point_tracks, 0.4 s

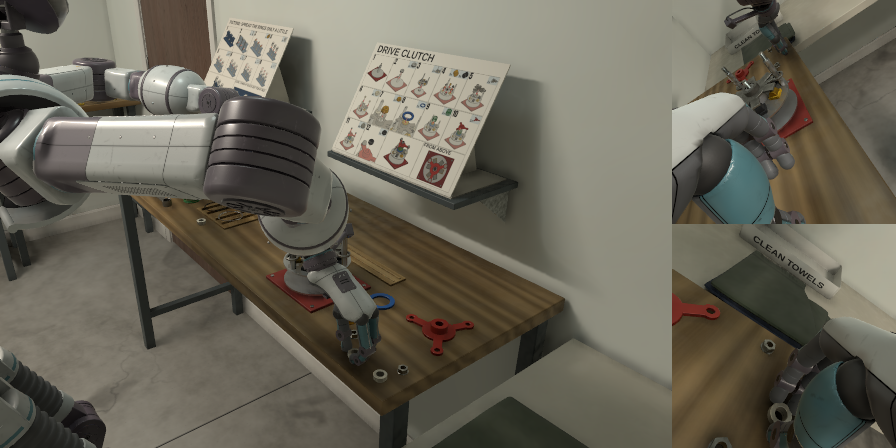R 34 237 1095, 1 91 42, 61 33 -72, 17, tips 21 38 153, 34 77 155, 9 75 154. L -239 -65 1475, 0 90 43, -65 -33 68, 46, tips 21 -24 153, 34 -91 155, 9 -91 154. Base. Camera 702, 0 -91 -42
0: (353.0, 293.4, 1.045)
1: (346.7, 342.6, 1.109)
2: (359.0, 352.1, 1.082)
3: (0.021, 0.038, 0.153)
4: (0.034, 0.077, 0.155)
5: (0.009, 0.075, 0.154)
10: (238.8, 152.9, 1.423)
11: (235.2, 193.7, 1.497)
12: (249.1, 201.4, 1.452)
13: (0.021, -0.024, 0.153)
14: (0.034, -0.091, 0.155)
15: (0.009, -0.091, 0.154)
base: (0.000, 0.000, 0.000)

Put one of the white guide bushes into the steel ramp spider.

0: (352.5, 266.1, 1.048)
1: (347.9, 318.7, 1.105)
2: (356.0, 323.5, 1.091)
3: (0.023, 0.047, 0.151)
4: (0.033, 0.071, 0.153)
5: (0.009, 0.072, 0.153)
10: (238.9, 152.9, 1.423)
11: (235.2, 193.7, 1.497)
12: (249.1, 201.4, 1.452)
